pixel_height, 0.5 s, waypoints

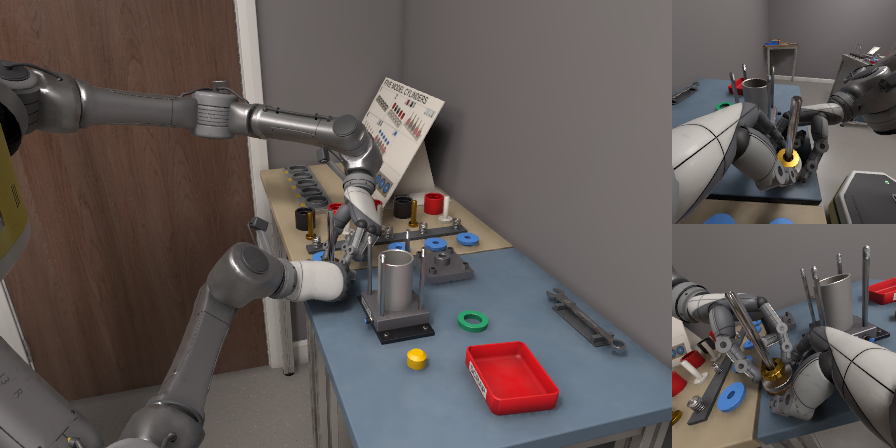R -17 485 810, 12 59 80, 99 0 -15, 27, tips 14 20 134, 17 78 135, 7 48 68, -11 47 60. L -13 448 817, -52 79 -33, -53 1 84, 18, tips 15 -26 135, 16 -73 136, 7 -47 80, -11 -43 71. Base. Camera 500, -1 42 91, 100 2 0

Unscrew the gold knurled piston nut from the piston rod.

R331278014500500500485t506525495i503474493m500500500r500499500 L333259051501433500483t501486497i502514496m500500496r500500497 B500500500
